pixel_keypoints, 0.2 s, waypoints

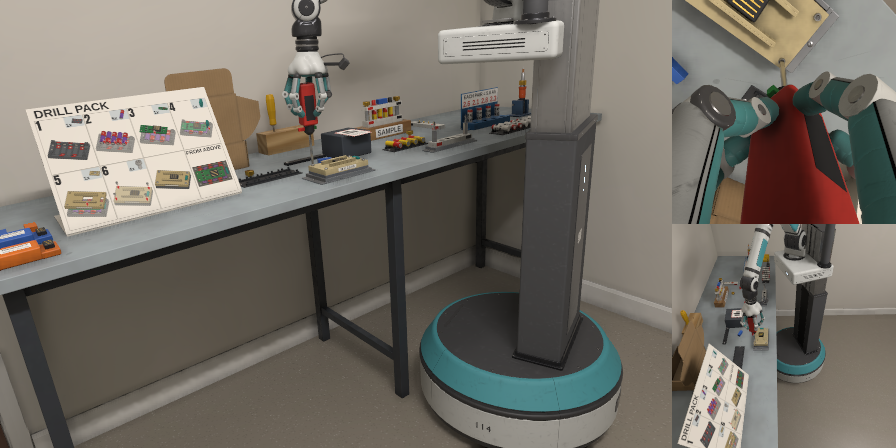R -70 -301 1371, 2 95 32, -94 13 -31, 46, tips 0 -19 146, 25 -11 146, 25 28 146, -20 30 145, -26 -9 145. Base. Camera 1183, -8 -94 -34

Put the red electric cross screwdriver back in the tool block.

R471259500482329498463330502t499528481i465512475m465481479r518467479l541497473 B500500500
